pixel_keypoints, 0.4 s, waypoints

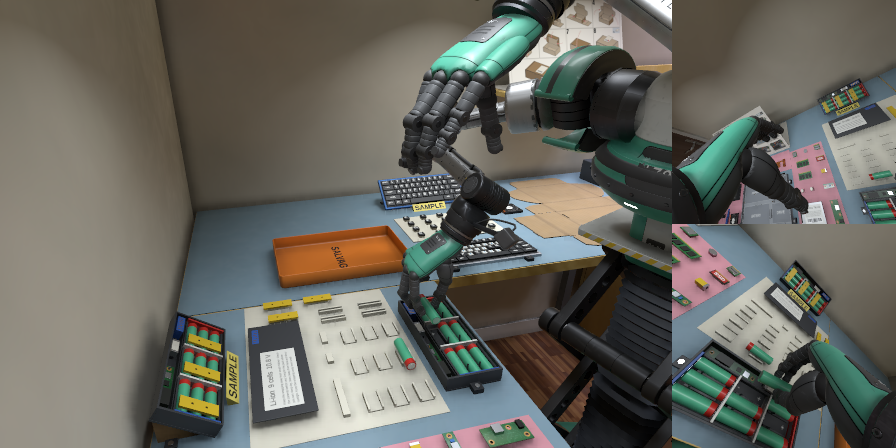R 164 146 771, 7 88 47, -97 17 -16, 13, tips 14 31 124, 24 59 126, 7 60 125, -10 42 57, -21 41 52. L 129 -80 466, 3 91 41, 90 -20 39, 96, tips 15 12 123, 21 -106 124, 4 -106 125, -13 -107 122, -28 -104 102. Base. Camera 531, -3 -91 -41

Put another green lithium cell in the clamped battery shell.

R603561500605640502595644505t502513496i499493497m500495498r500500500l500500500 L627210501656379501573401501 B500500500
